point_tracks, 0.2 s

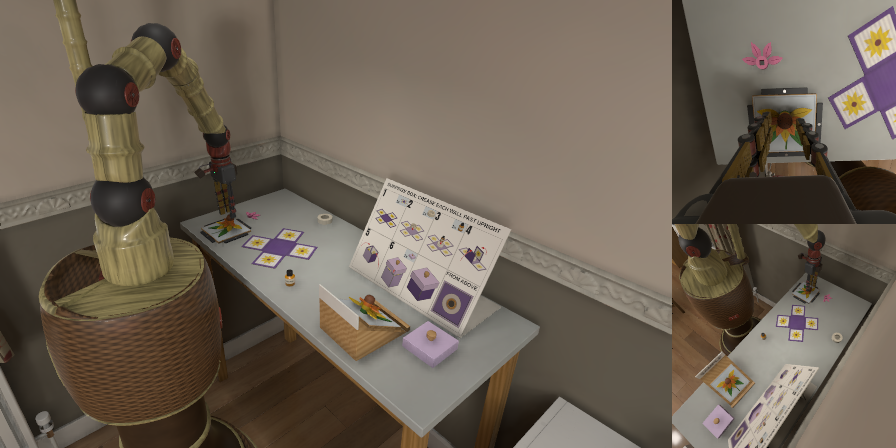R -380 -49 1622, 3 87 49, 66 36 -66, 40. Base. Camera 813, 1 -88 -48
0: (222.8, 178.1, 1.563)
1: (223.5, 206.4, 1.642)
2: (232.1, 212.0, 1.603)
base: (0.000, 0.000, 0.000)

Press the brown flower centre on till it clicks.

0: (224.1, 175.2, 1.564)
1: (223.3, 204.0, 1.641)
2: (231.9, 209.6, 1.601)
